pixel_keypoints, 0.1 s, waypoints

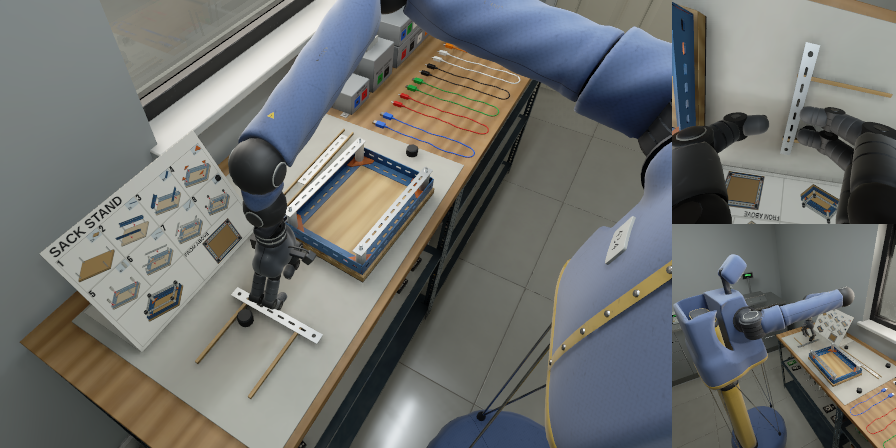R -116 135 1032, 3 63 77, -40 72 -57, 34, tips 0 -29 159, 15 28 160, -15 28 160. Base. Camera 987, -2 -64 -77

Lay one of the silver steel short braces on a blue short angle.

R428568512442601508429627513t500500500i500500500m500500500 B500501500
